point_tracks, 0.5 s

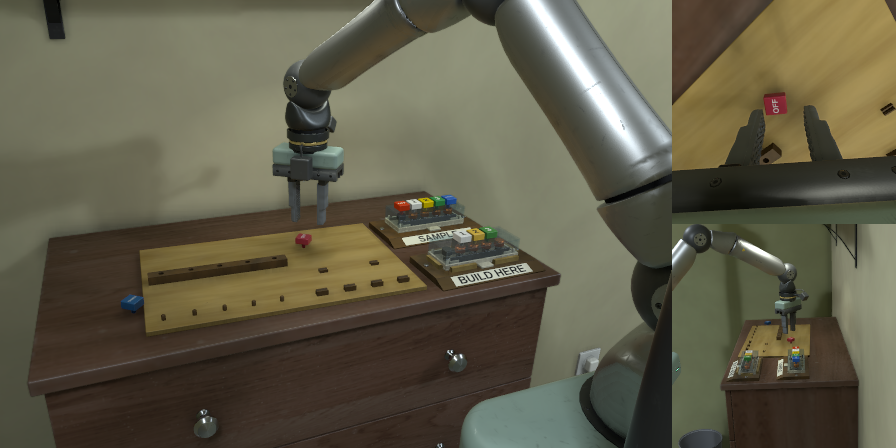R -48 -15 983, -1 93 38, 96 12 -25, 36. Base. Camera 433, 2 -92 -38
0: (307.2, 147.0, 0.938)
1: (292.5, 212.7, 0.990)
2: (322.9, 216.3, 0.976)
base: (0.000, 0.000, 0.000)

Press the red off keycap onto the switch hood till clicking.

0: (301.3, 150.3, 0.941)
1: (286.9, 215.8, 0.993)
2: (317.4, 219.2, 0.980)
